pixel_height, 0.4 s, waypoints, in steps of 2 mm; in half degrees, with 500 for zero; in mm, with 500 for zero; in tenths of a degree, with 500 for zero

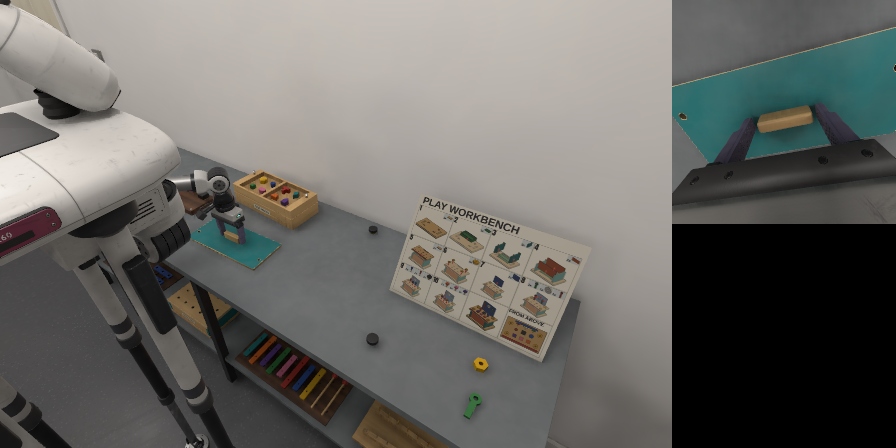R -381 801 996, 0 100 0, -84 0 55, 85. Base. Camera 1651, -2 61 80, 100 3 0

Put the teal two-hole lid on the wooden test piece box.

R232235424500500500477 B499500500
